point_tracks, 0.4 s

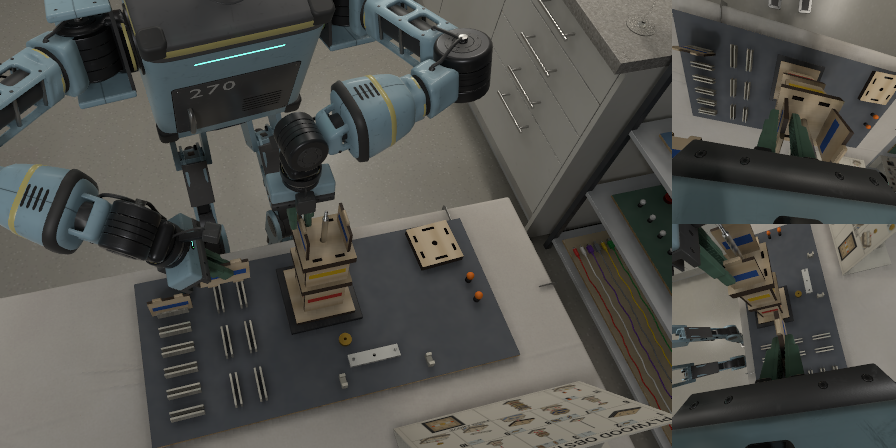R -188 76 1025, 48 32 81, 27 83 -49, 5. L -66 -7 1121, -5 59 81, 96 -19 20, 16. Base. Camera 1250, 7 -53 -84
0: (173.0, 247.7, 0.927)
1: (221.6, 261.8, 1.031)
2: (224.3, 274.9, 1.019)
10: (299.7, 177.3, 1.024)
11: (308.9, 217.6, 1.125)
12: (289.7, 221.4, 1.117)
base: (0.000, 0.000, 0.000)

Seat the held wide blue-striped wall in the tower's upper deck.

0: (173.0, 247.7, 0.927)
1: (221.9, 263.2, 1.030)
2: (224.0, 273.5, 1.020)
10: (299.9, 164.5, 0.996)
11: (309.3, 207.0, 1.097)
12: (289.5, 210.8, 1.090)
